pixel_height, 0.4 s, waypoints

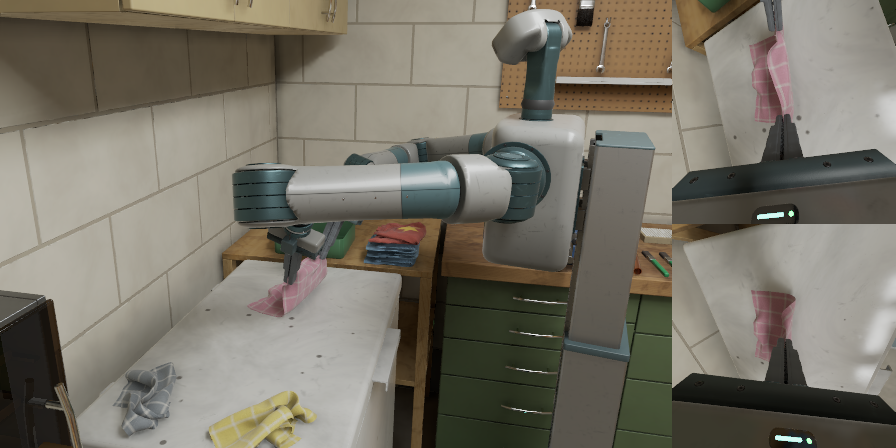R -37 551 1453, -39 91 -16, 85 29 -43, 2. L -112 551 1286, -15 90 40, 89 30 -34, 2. Base. Camera 665, 0 30 95, 100 -1 0

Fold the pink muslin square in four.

R334267080500500501499 L305292080500500501503 B500500500
